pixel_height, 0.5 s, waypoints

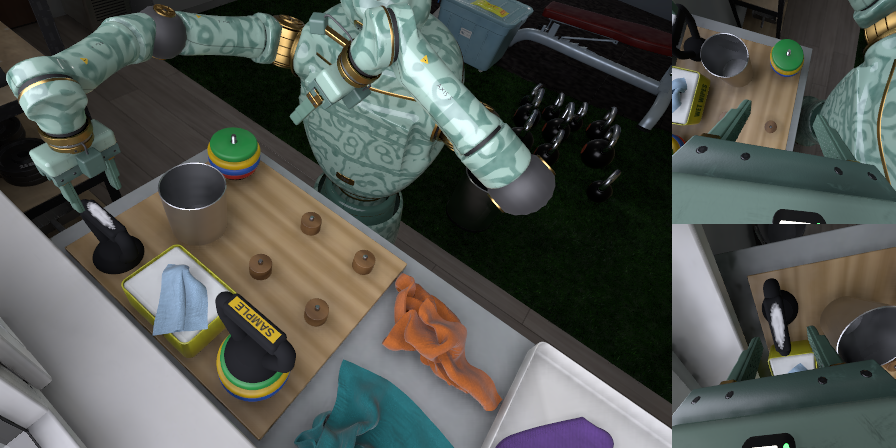R -340 588 495, 1 100 0, 57 -1 82, 63. L 29 446 630, -41 85 33, 62 0 79, 87. Base. Camera 782, 11 77 62, 99 -15 0

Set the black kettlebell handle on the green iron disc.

R102218129500505501489 L314104336500500500500 B500500500
